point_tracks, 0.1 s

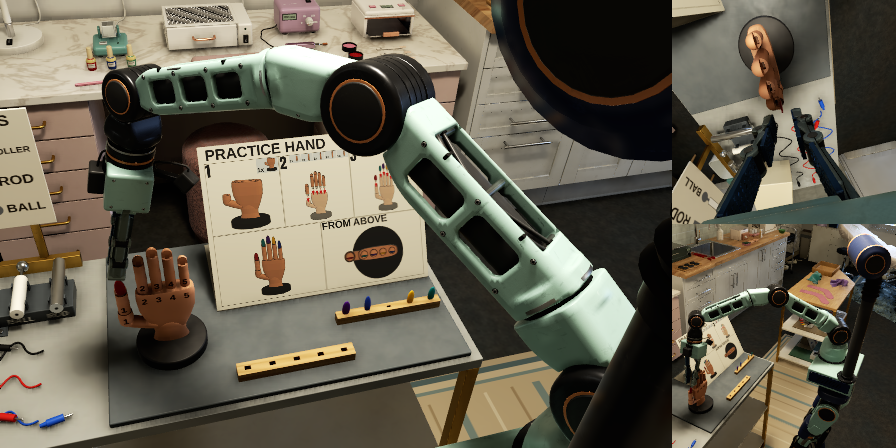R -331 55 981, -28 80 53, 28 60 -75, 24. Base. Camera 901, 5 -78 -63
0: (124.3, 194.2, 0.917)
1: (115.8, 250.4, 0.997)
2: (116.5, 269.0, 0.964)
base: (0.000, 0.000, 0.000)

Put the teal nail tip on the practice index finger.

0: (131.6, 169.7, 0.895)
1: (122.4, 229.4, 0.975)
2: (123.4, 247.6, 0.942)
